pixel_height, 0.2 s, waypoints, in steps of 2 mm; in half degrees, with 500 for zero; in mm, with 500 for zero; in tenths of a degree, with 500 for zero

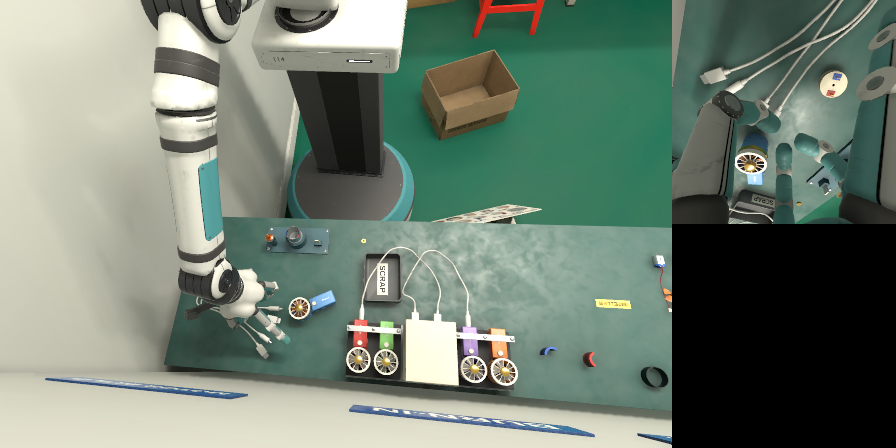R -292 807 148, 0 100 0, 48 0 88, 22, tips 0 -19 133, 111 -36 131, 11 15 132, -11 15 132, -113 -37 129. Base. Camera 1681, -12 92 38, 99 13 0

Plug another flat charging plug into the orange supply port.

R256302427500499500501t500500500i502499499m500500500r500500500l499500500 B500500500
